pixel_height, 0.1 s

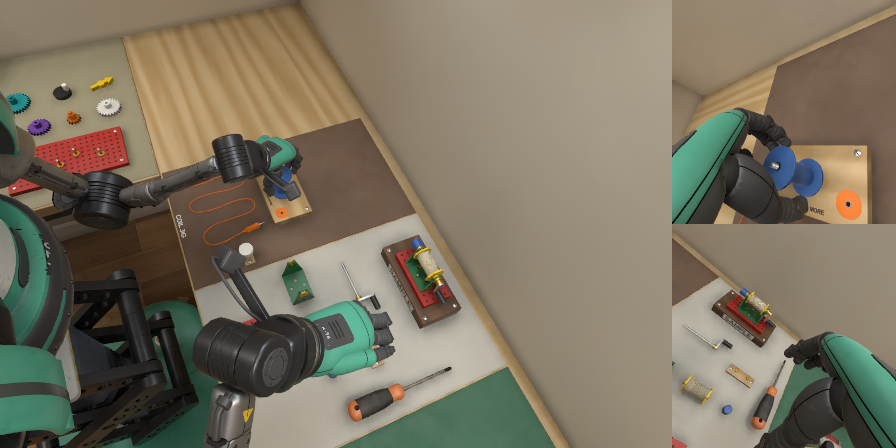R 31 557 140, 0 100 0, 89 0 45, 96, tips 15 -12 123, 21 106 124, 4 106 125, -13 107 122, -28 104 102. L -69 727 519, -4 99 10, -53 6 -85, 56, tips 15 -11 125, 23 -81 125, 6 -82 125, -10 -39 65, -22 -39 59. Base. Camera 785, 5 87 50, 100 -6 0

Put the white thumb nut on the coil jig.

R332342229 L280171082500499500502t500501500i500498500m500498500r500499501l500500500 B500500500
